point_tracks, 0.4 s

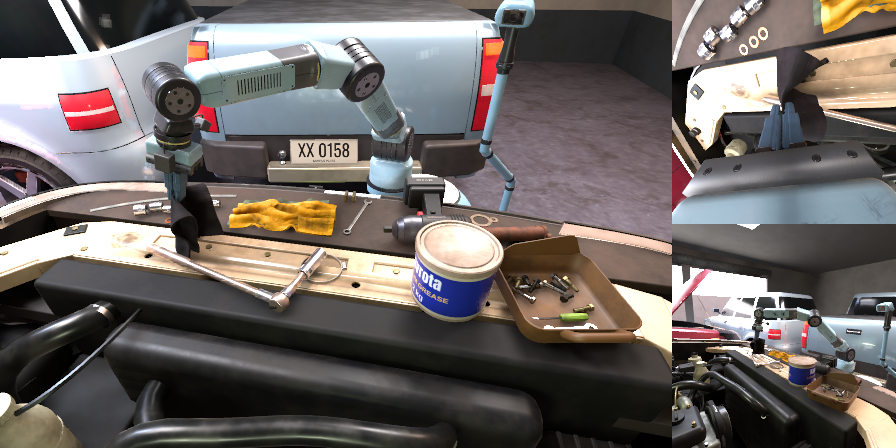R -344 -67 801, -22 76 61, 96 29 -2, 6. Camera 562, -1 -81 -59
0: (173.2, 142.2, 0.727)
1: (169.9, 190.2, 0.801)
2: (181.4, 193.7, 0.800)

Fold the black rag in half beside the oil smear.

0: (150.7, 152.9, 0.753)
1: (142.2, 195.1, 0.825)
2: (153.8, 200.0, 0.826)
